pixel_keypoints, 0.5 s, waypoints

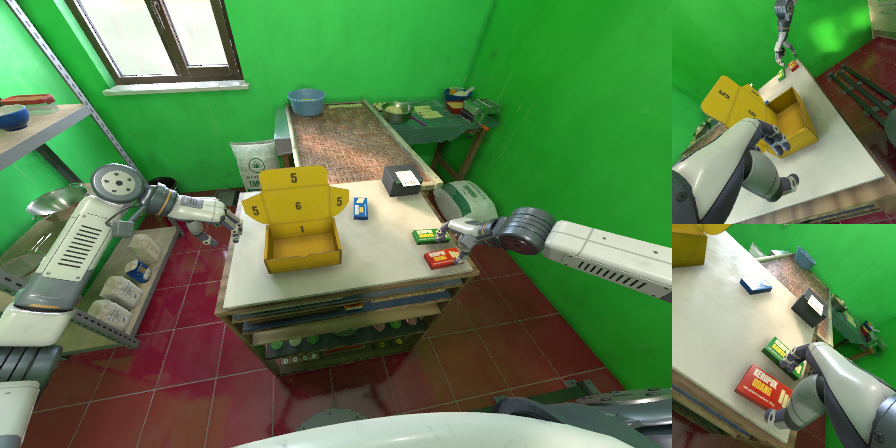R 323 71 639, -1 67 74, -24 -72 65, 66, tips 15 7 124, 23 87 126, 7 87 126, -10 40 66, -22 39 59. L -280 39 562, 10 67 74, -95 29 -14, 36, tips 15 -21 124, 23 -72 125, 6 -73 125, -10 -40 66, -21 -39 60. Base. Head -9 46. Camera 572, 0 -70 -72

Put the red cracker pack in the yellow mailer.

R624509547614564546600533535t501500500i500500500m500501500r500500500l500500500 L362469501379525501398518500t500500500i500499500r500500499l500500500 B500500500 E501500
